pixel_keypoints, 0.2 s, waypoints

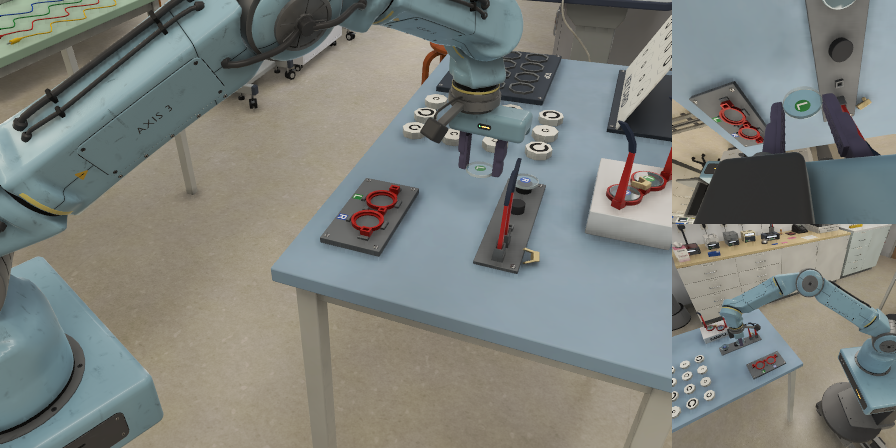R 193 -93 886, 4 81 59, 86 28 -44, 38. Base. Camera 534, -4 -81 -58

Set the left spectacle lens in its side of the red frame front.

R595286510574395508608408510
